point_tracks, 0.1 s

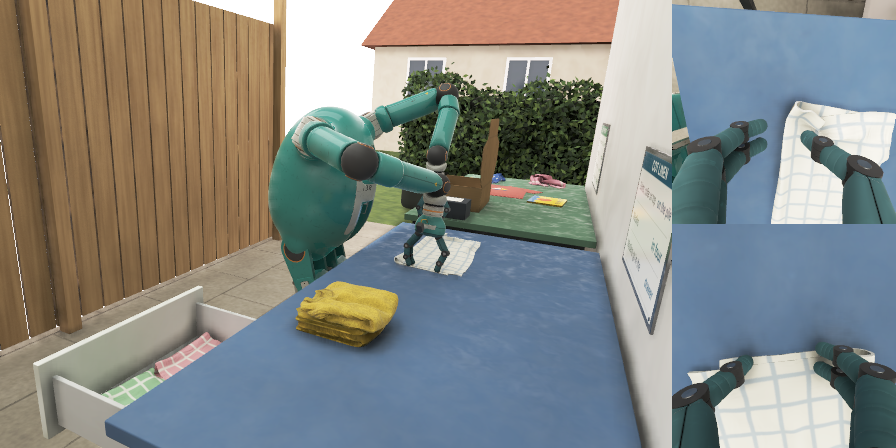R 261 118 1351, -13 98 17, -83 -20 51, 67, tips 0 -43 145, 12 42 147, -12 40 146. L 356 -18 1688, -2 97 26, 90 14 -42, 36, tips 0 27 145, 12 -26 146, -12 -26 147. Base. Camera 1290, 4 -97 -26
0: (429.8, 223.3, 1.330)
1: (436.9, 266.5, 1.329)
2: (409.5, 259.2, 1.374)
3: (0.000, -0.043, 0.145)
4: (0.012, 0.042, 0.147)
5: (-0.012, 0.040, 0.146)
10: (433.6, 186.1, 1.657)
11: (438.5, 219.1, 1.676)
12: (423.7, 217.1, 1.700)
13: (0.000, 0.027, 0.145)
14: (0.012, -0.026, 0.146)
15: (-0.012, -0.026, 0.147)
base: (0.000, 0.000, 0.000)

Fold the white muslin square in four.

0: (428.4, 224.1, 1.333)
1: (442.3, 269.1, 1.321)
2: (401.8, 258.1, 1.387)
3: (0.000, -0.067, 0.143)
4: (0.012, 0.058, 0.147)
5: (-0.012, 0.065, 0.145)
10: (433.7, 186.1, 1.657)
11: (438.7, 219.0, 1.676)
12: (423.8, 217.1, 1.700)
15: (-0.012, -0.027, 0.147)
